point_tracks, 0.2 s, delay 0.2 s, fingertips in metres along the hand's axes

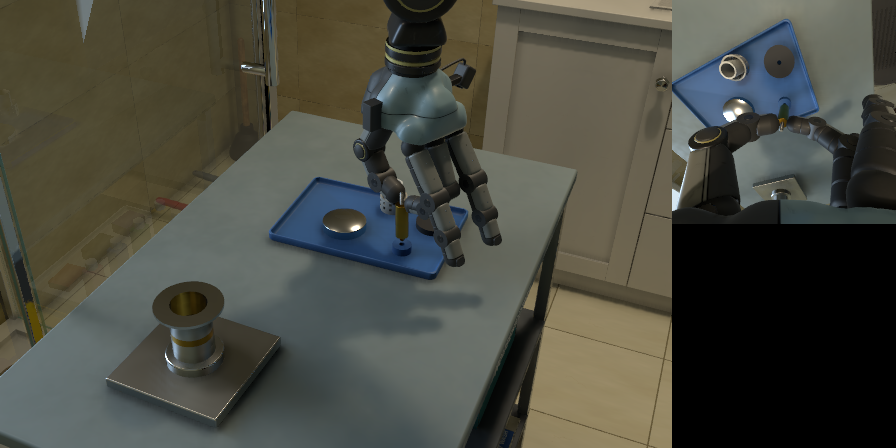R 82 -24 992, 0 83 56, 64 43 -63, 8, tips 0 -18 158, 30 108 170, 0 13 160, -30 108 170. Camera 1462, 0 -82 -57
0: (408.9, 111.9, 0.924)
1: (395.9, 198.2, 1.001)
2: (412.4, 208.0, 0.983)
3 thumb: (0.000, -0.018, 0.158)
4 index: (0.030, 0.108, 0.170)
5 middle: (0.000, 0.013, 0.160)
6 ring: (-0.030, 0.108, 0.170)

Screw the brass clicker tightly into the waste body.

0: (410.0, 93.1, 0.912)
1: (399.0, 183.3, 0.986)
2: (410.9, 190.1, 0.973)
3 thumb: (0.000, -0.010, 0.154)
5 middle: (0.000, 0.002, 0.154)
